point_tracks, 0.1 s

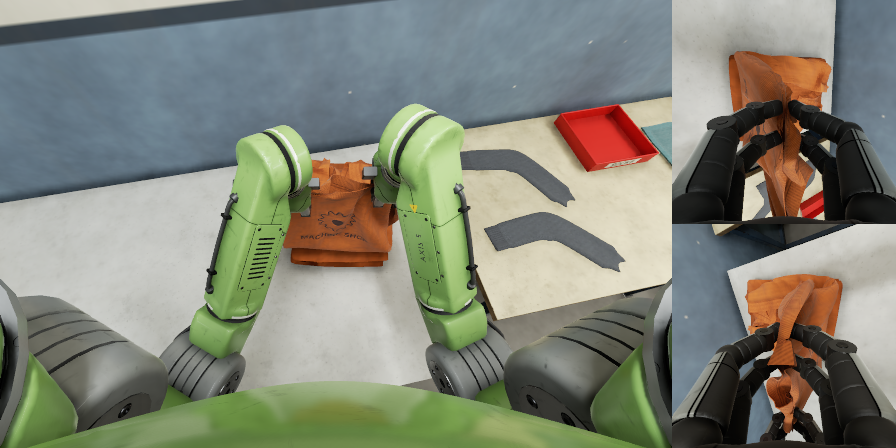R 94 -73 600, -1 5 100, 1 100 -5, 0, tips 19 -6 148, 18 9 148, -18 8 148, -18 -8 149. L -76 -60 626, 0 5 100, -1 -100 5, 1, tips 18 10 145, 18 -8 145, -18 -8 145, -18 9 145. Base. Head 0 63. Camera 869, 0 -44 -90
0: (395.8, 171.8, 0.480)
1: (383.2, 179.9, 0.601)
2: (383.4, 190.2, 0.600)
3: (0.019, -0.006, 0.148)
4: (0.018, 0.009, 0.148)
5: (-0.018, 0.008, 0.148)
6: (-0.018, -0.008, 0.149)
10: (288.8, 182.9, 0.506)
11: (297.3, 188.2, 0.627)
12: (297.3, 198.8, 0.626)
13: (0.018, 0.010, 0.145)
14: (0.018, -0.008, 0.145)
15: (-0.018, -0.008, 0.145)
16: (-0.018, 0.009, 0.145)
base: (0.000, 0.000, 0.000)
head: (-0.001, 1.100)

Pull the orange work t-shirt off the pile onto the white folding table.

0: (396.7, 175.4, 0.474)
1: (383.8, 182.1, 0.594)
2: (383.9, 192.7, 0.593)
3: (0.019, 0.016, 0.137)
4: (0.018, -0.019, 0.132)
5: (-0.018, -0.020, 0.133)
6: (-0.018, 0.021, 0.132)
10: (288.2, 186.1, 0.500)
11: (297.0, 190.9, 0.620)
12: (297.0, 200.9, 0.619)
13: (0.018, -0.004, 0.139)
14: (0.018, 0.010, 0.136)
15: (-0.018, 0.012, 0.135)
16: (-0.018, -0.011, 0.135)
base: (-0.041, 0.000, -0.001)
